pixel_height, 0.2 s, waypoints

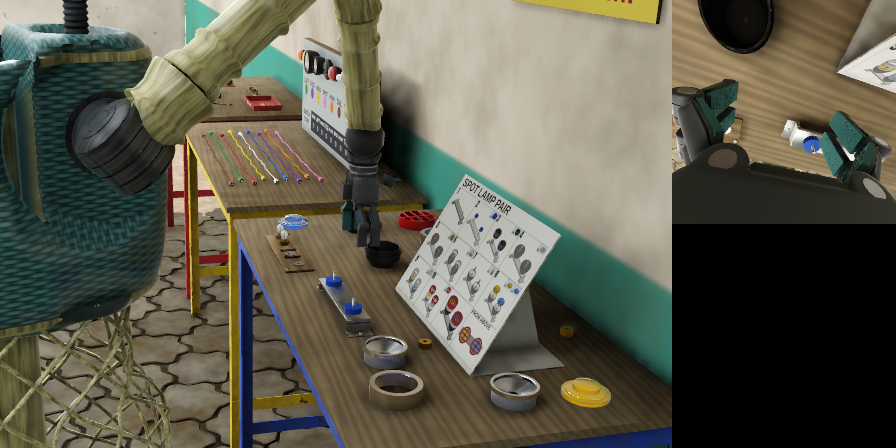R 74 646 1896, -1 100 0, 27 0 -96, 108. Base. Camera 751, 1 31 95, 100 -3 0

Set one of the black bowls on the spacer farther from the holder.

R371231099501500500504 B500500500
